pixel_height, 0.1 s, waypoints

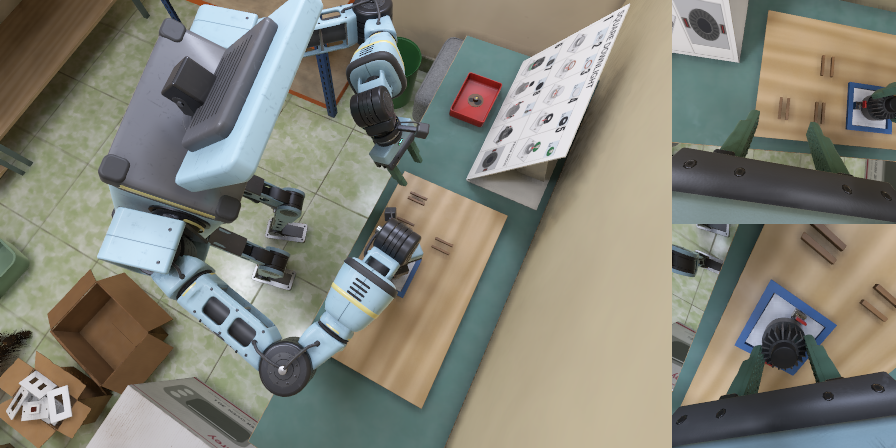R 46 960 207, 0 100 0, 95 0 30, 50. L 91 887 421, 41 87 -27, -56 0 -83, 60. Base. Camera 1025, -9 95 31, 100 10 0

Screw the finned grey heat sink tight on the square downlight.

R392264065500502500522 L409169138500500500500 B500500500
